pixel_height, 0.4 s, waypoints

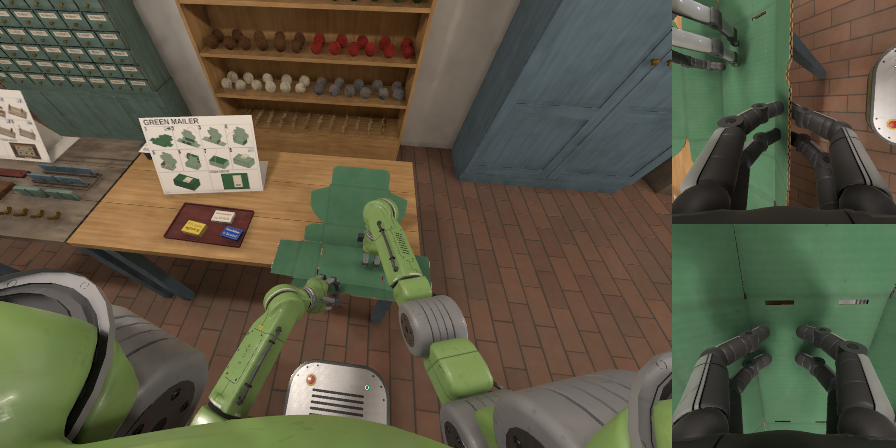R 121 788 404, 0 100 0, -12 0 -99, 29, tips 18 -23 147, 18 21 146, -18 21 146, -18 -23 147. L -13 765 275, 41 80 44, -13 52 -84, 0, tips 18 7 145, 18 -7 146, -18 -9 147, -18 5 145. Base. Camera 806, 0 82 57, 100 0 0

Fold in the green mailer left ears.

R369257012500500500502t500500500i500502501m500503501 L332277052454488501500t500483490i500514494m500518493r500477485 B500500500
